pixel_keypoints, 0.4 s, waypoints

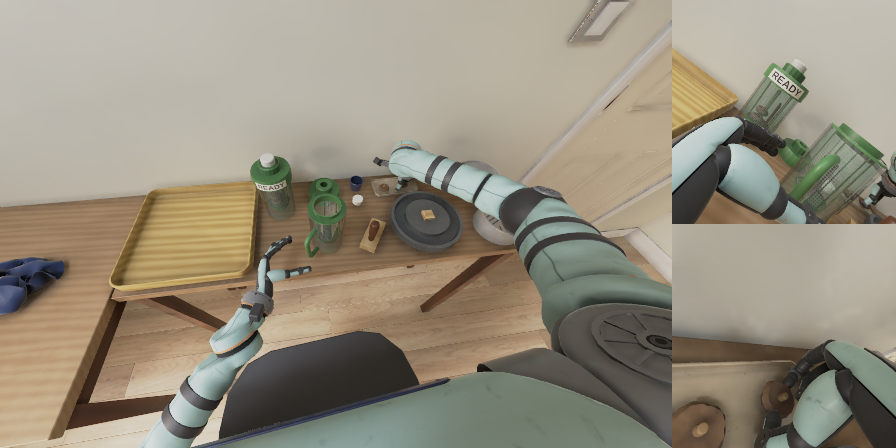R 230 -134 768, -2 56 83, 67 -61 43, 17, tips 14 17 90, 14 57 91, 5 37 59. L -91 70 518, 82 -41 40, 57 68 -46, 79, tips 13 7 104, 17 -85 106, 3 -85 105. Base. Camera 563, 2 -57 -82

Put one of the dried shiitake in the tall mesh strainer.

R572385404560436420562429414t500505499i501496498m500500497 L409583500472571496449520503t500499500i500501500m500500500 B500500500
